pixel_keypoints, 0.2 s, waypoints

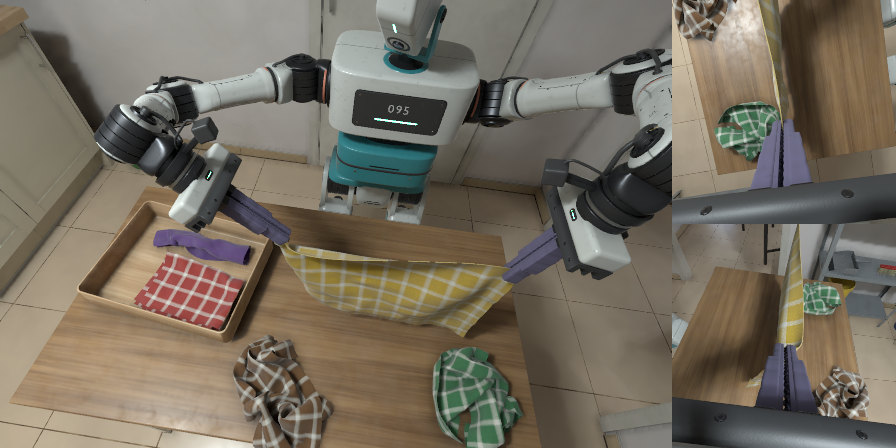R -94 18 578, 69 52 50, -16 78 -60, 3. L 287 79 552, -23 55 80, 17 -79 59, 2. Base. Camera 800, 6 -59 -80

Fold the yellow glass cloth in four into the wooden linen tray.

R384455500446508497442520503 L732512500674564497676578503 B500500500
